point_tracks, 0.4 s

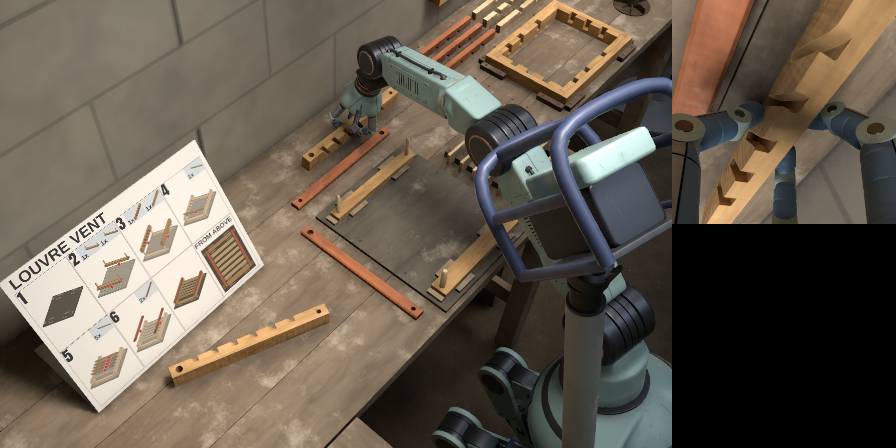R 33 -231 1762, -23 43 87, -70 -69 15, 31, tips 0 -26 146, 19 12 145, -19 12 145. Base. Camera 1260, 0 -62 -78
0: (362.8, 93.6, 1.657)
1: (356.9, 130.8, 1.758)
2: (341.3, 115.9, 1.766)
3: (0.000, -0.026, 0.146)
4: (0.019, 0.012, 0.145)
5: (-0.019, 0.012, 0.145)
base: (0.000, 0.000, 0.000)

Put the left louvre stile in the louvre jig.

0: (363.5, 86.6, 1.637)
1: (354.8, 121.4, 1.740)
2: (344.5, 112.1, 1.744)
3: (0.000, -0.018, 0.144)
4: (0.013, 0.008, 0.143)
5: (-0.014, 0.008, 0.143)
